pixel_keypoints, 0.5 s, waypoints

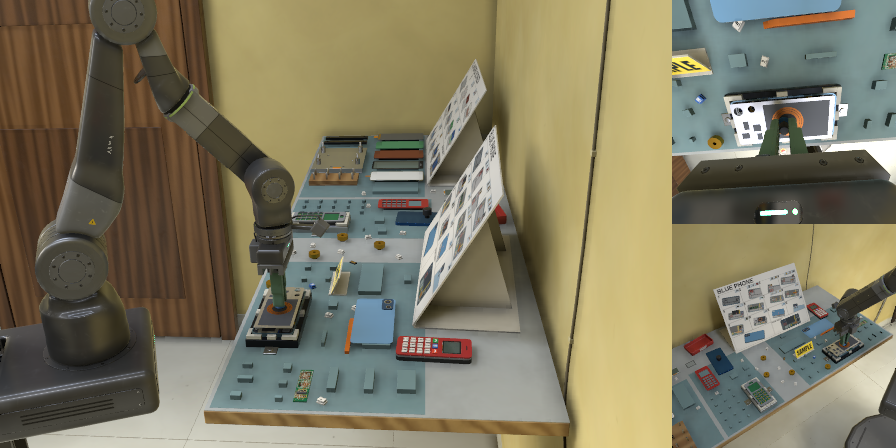R -105 136 1367, 5 92 39, -11 39 -91, 12. Base. Camera 712, -4 -92 -39

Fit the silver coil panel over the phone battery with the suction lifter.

R439523514444611500442618508 B500500500
